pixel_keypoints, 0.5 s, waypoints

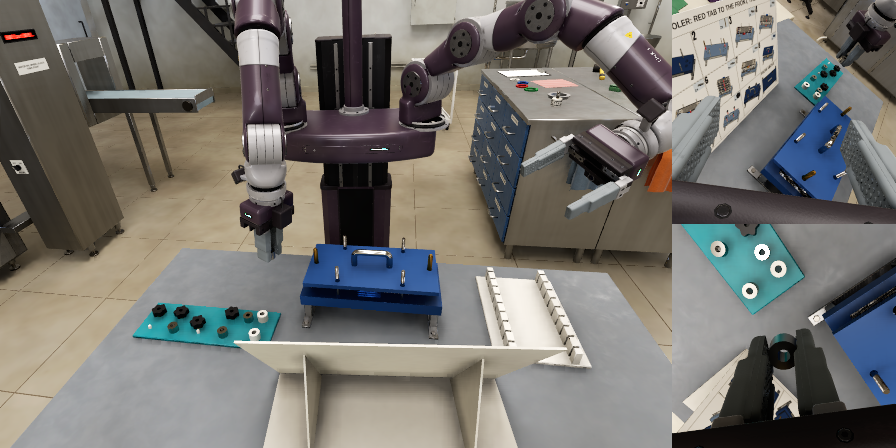R -132 53 751, -6 83 56, 56 -44 70, 21. L 340 -58 599, -87 48 6, -35 -70 62, 94. Base. Camera 651, -4 -85 -52

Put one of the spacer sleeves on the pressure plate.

R502451535495530543501523523 L781388500 B500500500
